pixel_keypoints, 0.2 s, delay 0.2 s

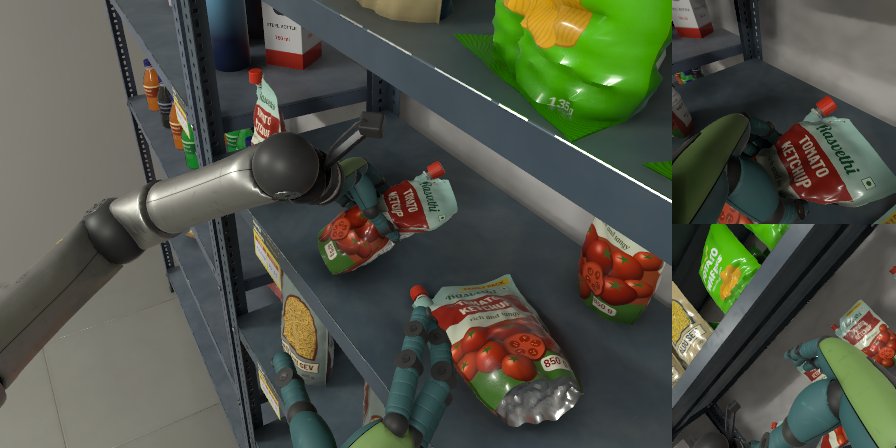R 12 94 488, -6 -71 70, 92 -31 -23, 96, tips 15 -12 123, 21 106 124, 4 106 125, -13 107 122, -28 104 102. L 73 -10 873, 61 63 48, 1 59 -80, 50, tips 15 -8 124, 21 -74 125, 4 -73 126, -13 -75 122, -27 -88 110. Camera 1800, -2 -81 -59

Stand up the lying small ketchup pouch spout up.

R529890499 L468398496542479497536445484t500494500i500502500m500502500r500501499l499498499
